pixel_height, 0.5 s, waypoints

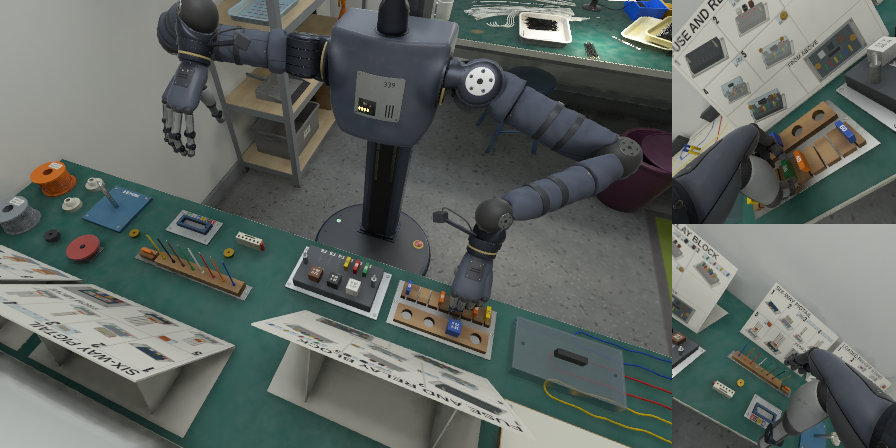R -287 470 614, 0 100 0, -37 0 -93, 96, tips 15 -12 123, 21 106 124, 4 106 125, -13 107 122, -28 104 102. L 260 756 364, 0 100 0, 38 0 93, 13, tips 15 -27 124, 15 -65 125, 6 -44 71, -10 -40 63, -21 -39 57. Base. Camera 796, -1 79 62, 100 2 0

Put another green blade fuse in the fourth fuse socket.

R204133325500500500500 L459285109500500500487t501483495i503515495m500500495r500500496l500499496 B500500500
